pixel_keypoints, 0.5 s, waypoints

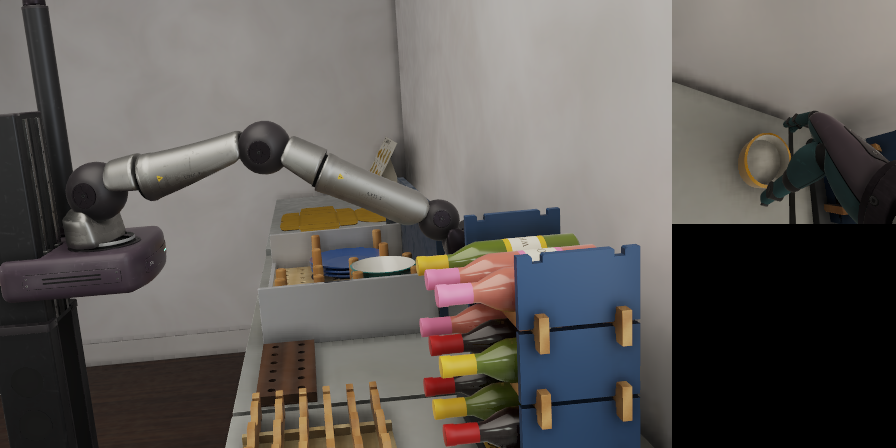R 319 190 1340, 8 98 19, 95 -2 -31, 96, tips 15 -13 123, 24 106 124, 7 106 125, -10 40 66, -21 39 60. Base. Camera 556, -8 -98 -19

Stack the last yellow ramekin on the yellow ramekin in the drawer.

R665591508637680507699683507t500500500i500500500m500500500r500500500l500500500 B500500500
